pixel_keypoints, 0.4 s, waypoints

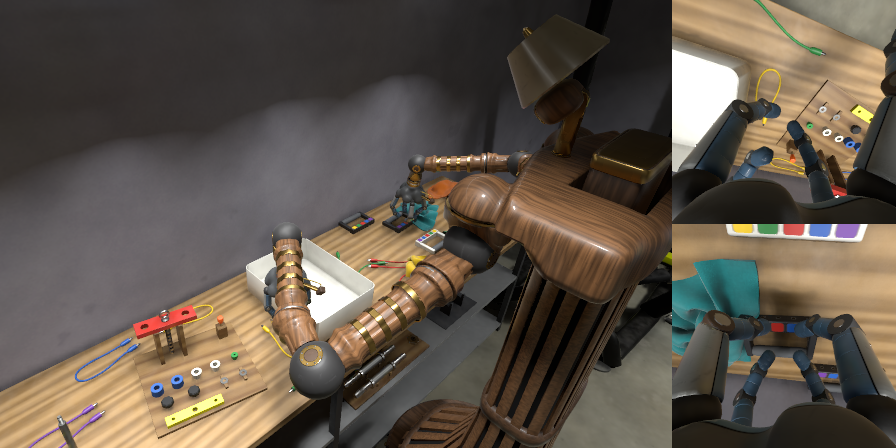R 327 -42 2121, -8 76 65, -100 -3 -8, 53, tips 0 -39 177, 33 0 176, 0 33 176, -33 0 176. L -145 273 1357, -5 84 54, 30 53 -79, 162, tips 0 147 155, 20 0 178, 0 -34 132, -20 0 179. Base. Camera 1170, 5 -84 -54

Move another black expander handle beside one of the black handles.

R573455500577485500560485500t500496502i509500503m500509503r490500503 L451588500458667500445604500t500501499i500500500m500500500r499500499 B500500500
